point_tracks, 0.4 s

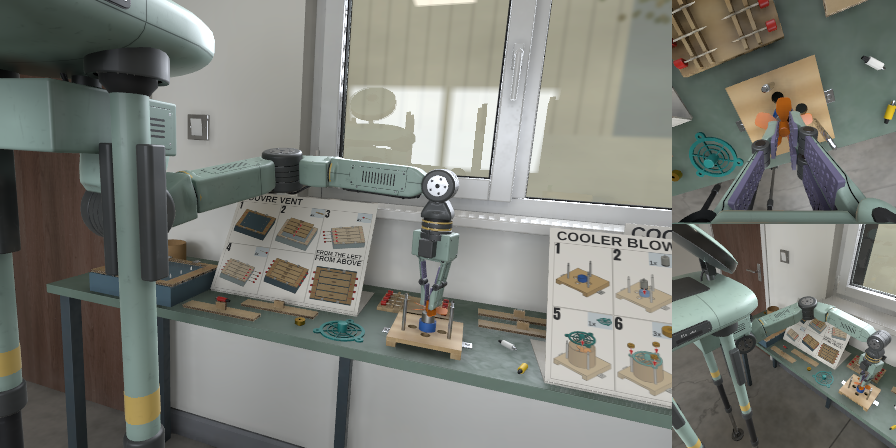R 205 162 871, -5 99 16, 78 14 -61, 12. Base. Camera 1114, 6 -99 -16
0: (434.1, 243.4, 0.851)
1: (422.4, 295.5, 0.880)
2: (436.1, 299.2, 0.861)
base: (0.000, 0.000, 0.000)

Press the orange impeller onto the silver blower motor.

0: (434.1, 249.7, 0.854)
1: (422.9, 301.7, 0.882)
2: (434.4, 305.0, 0.865)
